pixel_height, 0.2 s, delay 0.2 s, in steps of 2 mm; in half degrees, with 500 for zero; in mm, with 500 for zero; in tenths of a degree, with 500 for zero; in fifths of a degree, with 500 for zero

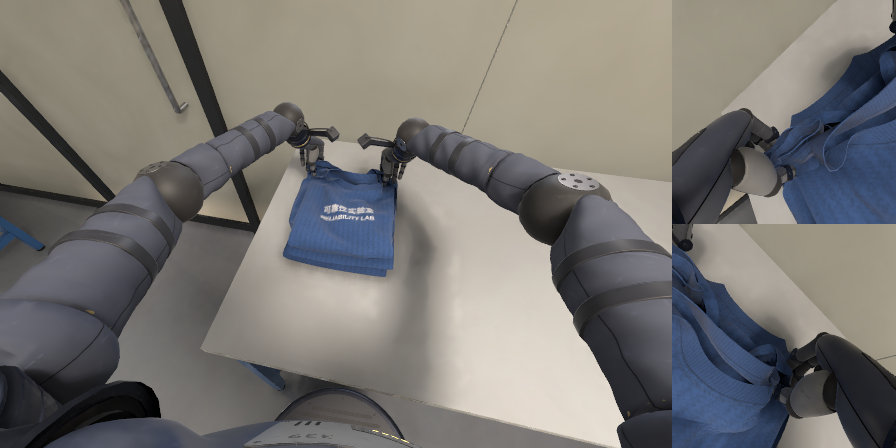R 143 546 582, -4 99 -13, 0 13 99, 1, tips 18 43 123, 20 60 125, 4 58 125, -13 54 122, -28 56 109. L -62 545 628, -1 99 -14, -33 -14 -93, 4, tips 14 -39 124, 21 -58 126, 4 -57 126, -12 -52 122, -28 -53 109. Base. Head 8 52. Camera 1417, 0 79 61, 100 0 0

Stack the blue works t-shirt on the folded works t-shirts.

R384180435502501496514t497487501i500501499m501504500r500508500l500509500 L315169436504500502514t501508500i500495499m500495498r500489500l500489500 B500500500
